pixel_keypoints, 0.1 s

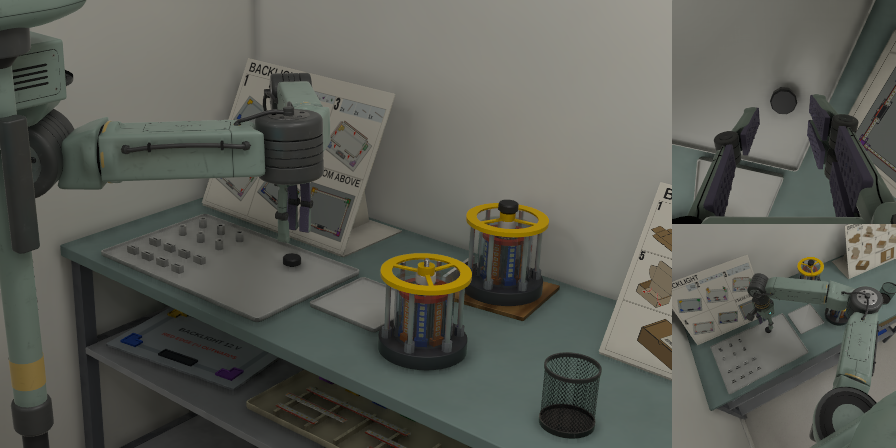R -80 5 1998, -1 93 37, 41 -34 85, 47. Camera 827, 2 -93 -37

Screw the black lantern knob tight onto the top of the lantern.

R454429505447532505463513505
